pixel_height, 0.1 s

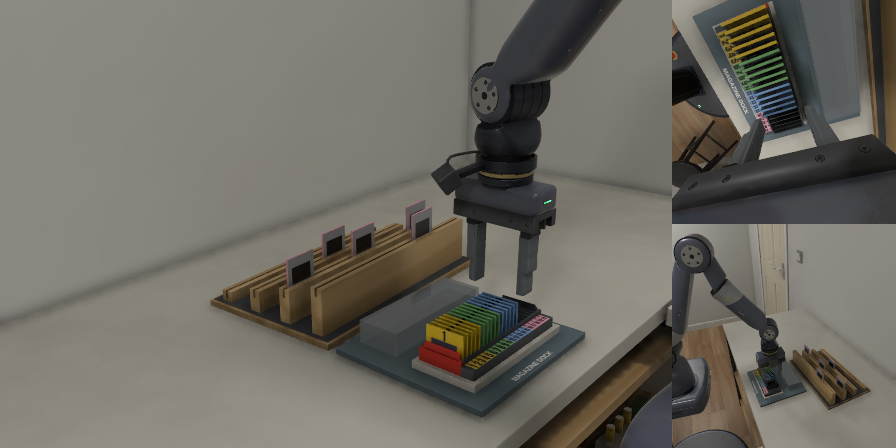R 187 370 846, -1 100 0, -71 0 71, 56. Base. Camera 458, -1 33 94, 100 3 0

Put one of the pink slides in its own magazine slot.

R486254110500514499500 B500500500
